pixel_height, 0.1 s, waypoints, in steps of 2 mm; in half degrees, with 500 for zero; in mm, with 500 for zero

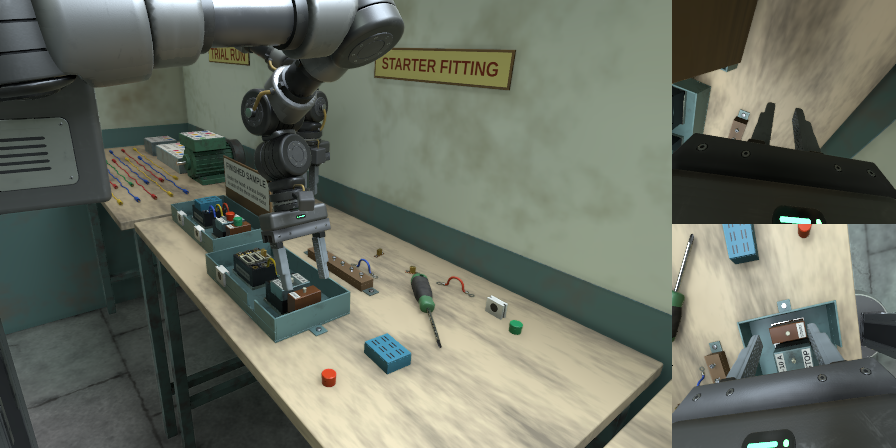R -46 371 691, 20 94 -27, -81 0 -59, 64. L -63 335 1078, 0 100 1, 66 -1 75, 26. Camera 1272, 1 36 93, 100 -2 0

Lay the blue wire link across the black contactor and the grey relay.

R316259460499499500500 L307190469499501500500
